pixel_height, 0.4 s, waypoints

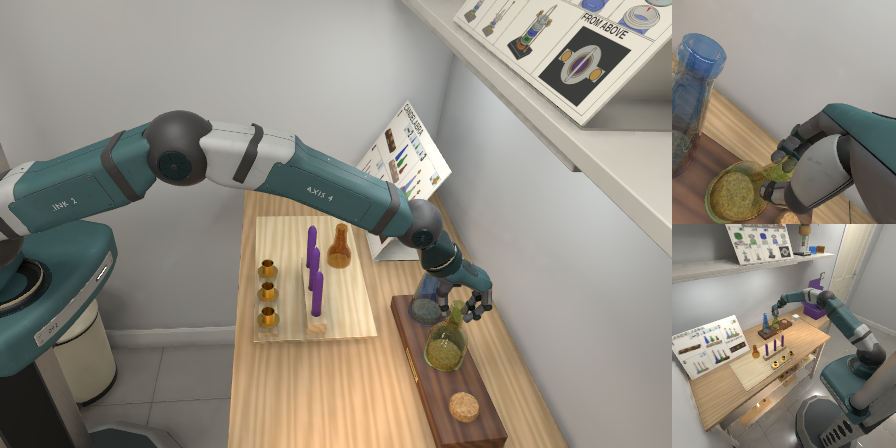R 268 629 610, 0 100 0, 100 0 6, 22, tips 16 26 124, 22 63 126, 4 63 125. Base. Camera 793, 4 59 81, 100 -7 0

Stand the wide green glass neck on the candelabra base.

R457311165500500500510t500495500i500504500m500506500 B500500500
